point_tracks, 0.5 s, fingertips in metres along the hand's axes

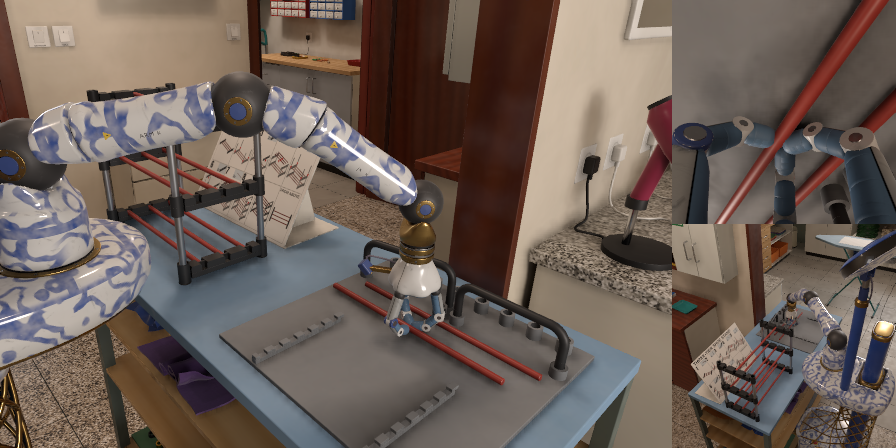R 138 194 953, -1 92 40, 74 -26 62, 5, tips 0 -17 132, 5 4 132, -6 4 132. Base. Camera 1366, 2 -92 -40
0: (414.2, 270.9, 0.905)
1: (405.2, 330.9, 0.945)
2: (413.8, 325.7, 0.961)
3 thumb: (0.000, -0.017, 0.132)
4 index: (0.005, 0.004, 0.132)
5 middle: (-0.006, 0.004, 0.132)
base: (0.000, 0.000, 0.000)

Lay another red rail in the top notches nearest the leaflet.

0: (415.5, 256.7, 0.894)
1: (406.7, 317.8, 0.934)
2: (414.8, 313.2, 0.948)
3 thumb: (0.000, -0.002, 0.123)
4 index: (-0.011, -0.006, 0.115)
5 middle: (0.011, -0.007, 0.115)
